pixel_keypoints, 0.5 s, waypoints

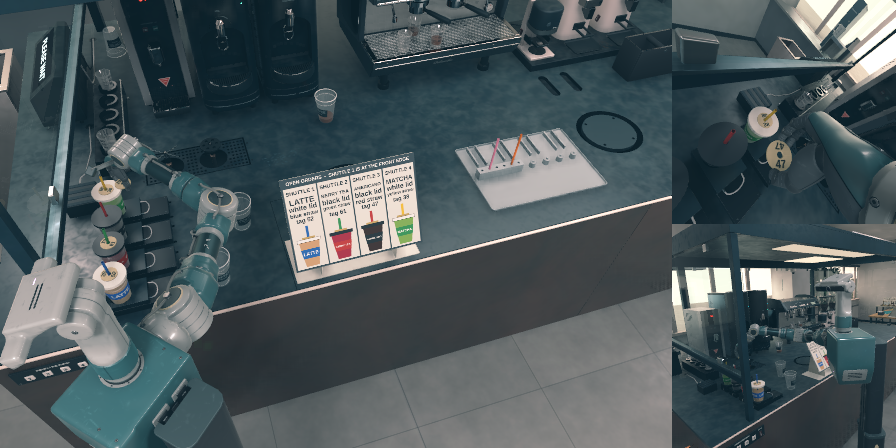R -656 -129 1652, -3 63 78, -66 -59 46, 43, tips 15 18 124, 24 76 125, 6 75 125, -10 41 61, -21 40 55. Base. Camera 1438, 0 -64 -77

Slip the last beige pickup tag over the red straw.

R252415490268464492260450488t500504499i500498500m500498500r500499500l500500500 B500500500
